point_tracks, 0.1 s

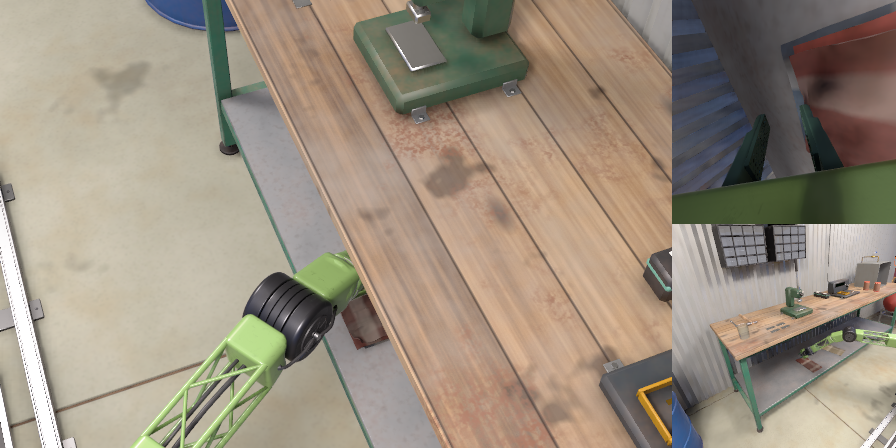R 304 117 2291, 68 20 71, -64 64 43, 40. Base. Camera 2168, 0 -60 -80
0: (434.7, 264.7, 2.206)
1: (475.0, 265.3, 2.279)
2: (457.1, 281.3, 2.304)
base: (0.000, 0.000, 0.000)

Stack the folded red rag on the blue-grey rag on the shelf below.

0: (435.4, 261.3, 2.196)
1: (476.3, 261.2, 2.267)
2: (458.5, 277.3, 2.294)
